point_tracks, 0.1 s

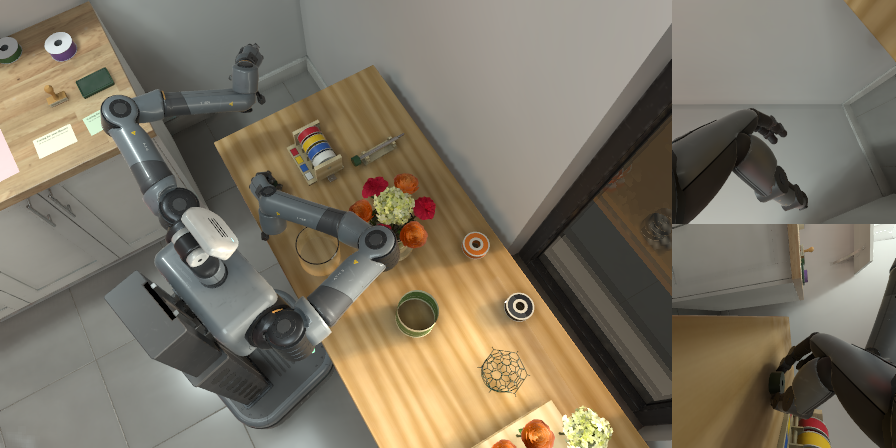R -196 -127 1723, 36 -32 88, -79 -60 10, 14, tips 15 25 124, 25 66 125, 6 45 64, -13 42 57. L -295 -497 1751, -56 -7 83, -53 80 -28, 84, tips 17 3 124, 28 -97 125, 6 -97 124, -13 -40 67. Base. Camera 1558, -4 -37 -93
0: (252.9, 192.8, 1.618)
1: (276.1, 185.3, 1.721)
2: (267.4, 178.7, 1.725)
3: (0.015, 0.025, 0.124)
4: (0.025, 0.066, 0.125)
5: (0.006, 0.045, 0.064)
6: (-0.013, 0.042, 0.057)
10: (258.0, 58.2, 1.651)
11: (231.5, 76.7, 1.736)
12: (250.5, 52.9, 1.765)
13: (0.017, 0.003, 0.124)
14: (0.028, -0.097, 0.125)
15: (0.006, -0.097, 0.124)
16: (-0.013, -0.040, 0.067)
base: (0.000, 0.000, 0.000)

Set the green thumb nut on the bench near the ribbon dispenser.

0: (252.9, 192.7, 1.618)
1: (276.3, 185.5, 1.721)
2: (267.1, 178.5, 1.725)
3: (0.015, 0.023, 0.124)
4: (0.025, 0.068, 0.125)
6: (-0.014, 0.042, 0.057)
10: (258.1, 58.2, 1.651)
11: (231.5, 76.7, 1.736)
12: (250.5, 52.9, 1.765)
14: (0.028, -0.097, 0.124)
16: (-0.013, -0.040, 0.066)
